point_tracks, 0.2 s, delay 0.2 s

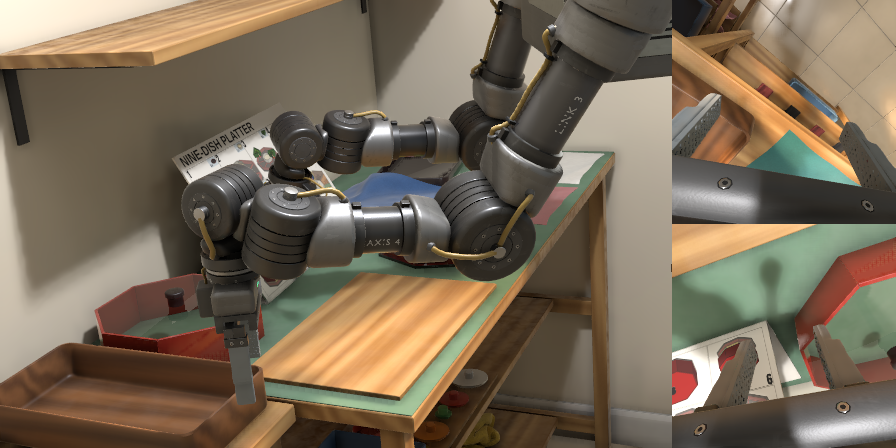R -99 48 1737, -18 86 47, -52 32 -79, 53. L -103 172 1235, 10 94 31, 2 31 -95, 110. Base. Camera 695, -10 -94 -31
0: (286.8, 188.3, 1.681)
1: (287.8, 244.4, 1.766)
2: (262.8, 259.7, 1.708)
10: (233.9, 274.0, 1.197)
11: (244.1, 394.4, 1.173)
12: (250.3, 345.3, 1.297)
base: (0.000, 0.000, 0.000)

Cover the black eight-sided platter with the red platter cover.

0: (243.3, 200.5, 1.637)
1: (238.8, 256.6, 1.723)
2: (216.0, 273.9, 1.658)
10: (234.0, 274.2, 1.197)
11: (244.1, 394.5, 1.173)
12: (250.4, 345.4, 1.296)
